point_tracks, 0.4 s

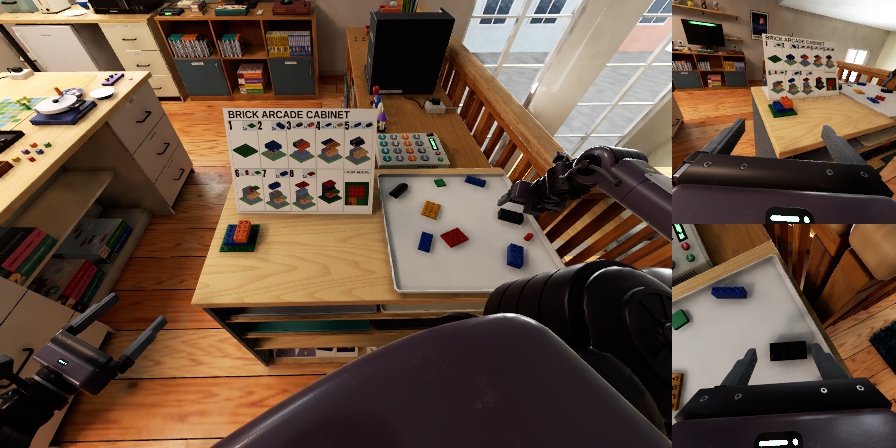R 524 -52 742, 18 18 97, 93 29 -23, 78. L -380 166 485, 36 -59 72, 93 29 -23, 110. Base. Head -31 51. Camera 612, 0 -63 -78
0: (541.6, 192.6, 0.626)
1: (498.6, 200.4, 0.753)
2: (535.9, 209.8, 0.731)
10: (61.7, 376.1, 0.398)
11: (160.1, 324.1, 0.470)
12: (108.3, 298.8, 0.500)
base: (0.000, 0.000, 0.000)
head: (-0.534, 0.892)

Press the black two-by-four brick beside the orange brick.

0: (543.1, 195.2, 0.635)
1: (500.5, 202.4, 0.762)
2: (537.5, 211.7, 0.739)
10: (61.7, 376.1, 0.399)
11: (160.0, 324.1, 0.470)
12: (108.2, 298.8, 0.500)
head: (-0.532, 0.892)
